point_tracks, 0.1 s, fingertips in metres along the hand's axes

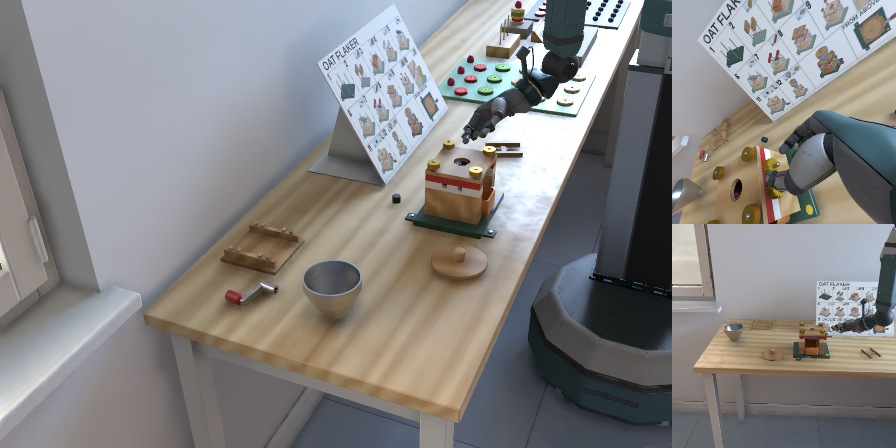R 289 -183 1593, -52 69 -51, -57 16 80, 18, tips 15 24 124, 15 70 125, 6 44 74. Base. Camera 849, -5 -84 -54
0: (498.0, 99.8, 1.654)
1: (481.0, 132.4, 1.577)
2: (467.7, 137.1, 1.608)
3 thumb: (0.015, 0.024, 0.124)
4 index: (0.015, 0.070, 0.125)
5 middle: (0.006, 0.044, 0.074)
base: (0.000, 0.000, 0.000)

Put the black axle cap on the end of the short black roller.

0: (483.8, 89.2, 1.633)
1: (471.1, 129.6, 1.567)
2: (456.6, 132.4, 1.595)
4 index: (0.015, 0.070, 0.126)
5 middle: (0.006, 0.044, 0.075)
